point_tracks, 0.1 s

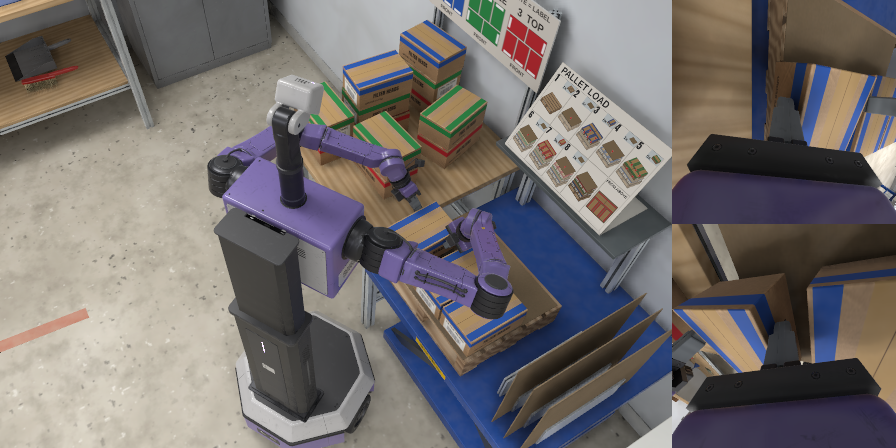R 361 63 1981, -24 31 92, 46 87 -17, 0. L 273 -50 2064, 49 69 54, 36 41 -84, 0. Base. Camera 1705, -2 -60 -80
0: (464.1, 231.7, 1.870)
1: (446.4, 240.1, 1.983)
2: (449.5, 245.6, 1.979)
10: (401.7, 182.0, 1.999)
11: (418.5, 209.2, 2.056)
12: (415.7, 206.8, 2.072)
base: (0.000, 0.000, 0.000)

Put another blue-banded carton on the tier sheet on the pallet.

0: (462.4, 230.5, 1.875)
1: (443.4, 238.7, 1.986)
2: (447.3, 245.5, 1.982)
10: (401.7, 185.1, 1.997)
11: (418.0, 213.0, 2.052)
12: (415.0, 210.8, 2.069)
